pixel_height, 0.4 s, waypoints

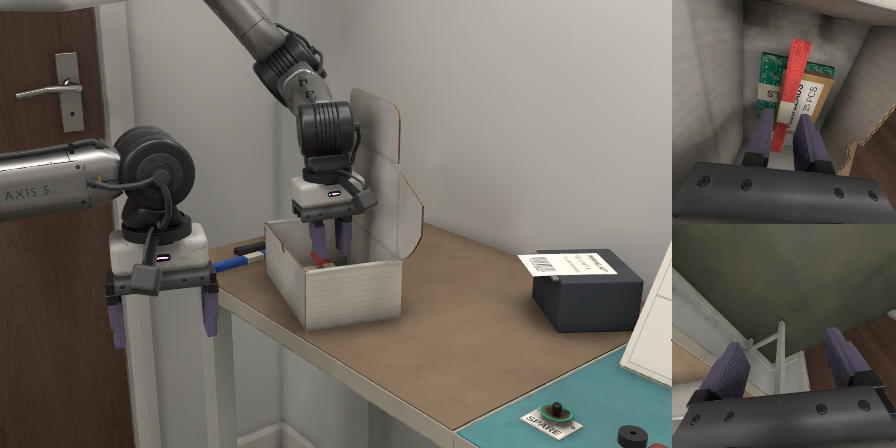R -181 375 763, 1 100 0, -96 1 -28, 83. L -7 403 1079, 5 100 2, -94 5 -33, 25. Base. Camera 480, 0 32 95, 100 0 0

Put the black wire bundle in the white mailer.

R191307118502466501447 L321214115500512501510 B500500500
